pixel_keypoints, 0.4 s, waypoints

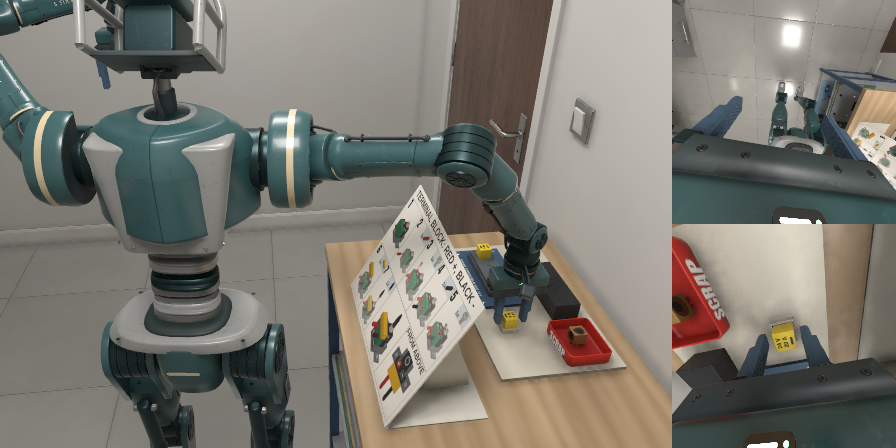R 370 196 1278, 0 84 54, -99 7 -11, 45. L -464 -322 1375, 0 85 53, 100 1 -2, 110. Base. Camera 887, 0 -85 -53

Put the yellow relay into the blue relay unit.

R681571502678638500666639504 L287209500 B500500500
